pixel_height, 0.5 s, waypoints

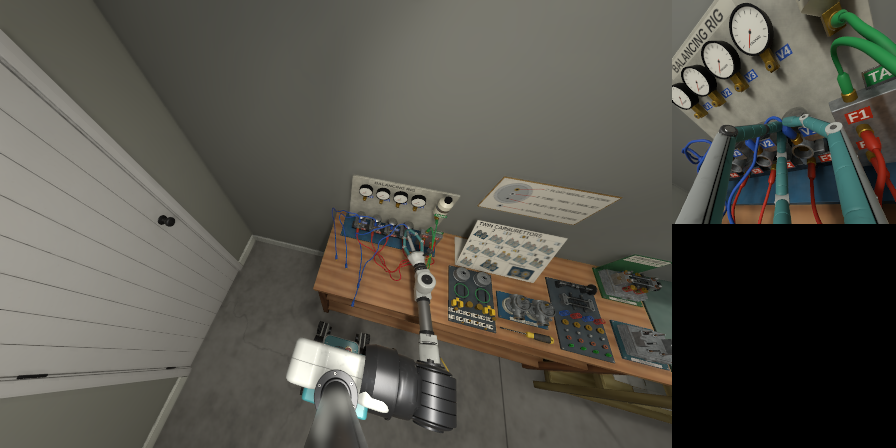R 378 1041 573, -6 16 99, 48 87 -11, 3, tips 0 -8 199, 11 -3 199, -4 -2 200. Base. Camera 1184, 0 86 51, 100 0 0

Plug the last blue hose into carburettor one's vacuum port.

R406232130498500500547t500531487i461487481m536484479 B500500500
